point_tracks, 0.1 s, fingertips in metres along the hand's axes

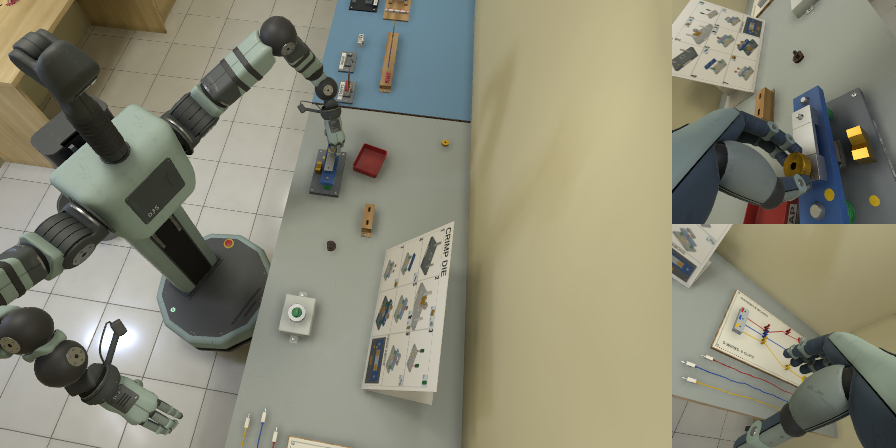R -335 333 794, 1 45 89, 83 49 -26, 81, tips 13 -10 103, 18 89 104, 3 90 105, -11 90 102. L -12 -244 1399, -1 46 89, -33 -84 43, 17, tips 12 -22 104, 21 -52 106, 5 -51 105, -8 -36 47. Base. Camera 1241, -1 -45 -89
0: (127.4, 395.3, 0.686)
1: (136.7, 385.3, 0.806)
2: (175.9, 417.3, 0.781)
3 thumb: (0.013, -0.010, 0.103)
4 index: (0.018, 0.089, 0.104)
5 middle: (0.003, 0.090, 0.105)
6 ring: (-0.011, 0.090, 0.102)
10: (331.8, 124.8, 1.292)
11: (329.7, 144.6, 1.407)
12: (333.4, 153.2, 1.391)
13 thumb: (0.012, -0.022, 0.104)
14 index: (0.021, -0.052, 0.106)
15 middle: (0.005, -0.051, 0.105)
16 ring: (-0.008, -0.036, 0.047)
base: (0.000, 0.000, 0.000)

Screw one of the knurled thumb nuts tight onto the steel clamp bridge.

0: (127.3, 395.2, 0.686)
1: (136.7, 385.2, 0.806)
2: (175.8, 417.3, 0.781)
10: (331.4, 125.5, 1.292)
11: (331.8, 146.5, 1.404)
12: (330.6, 151.9, 1.395)
13 thumb: (0.014, -0.044, 0.097)
14 index: (0.018, -0.037, 0.101)
15 middle: (0.005, -0.044, 0.101)
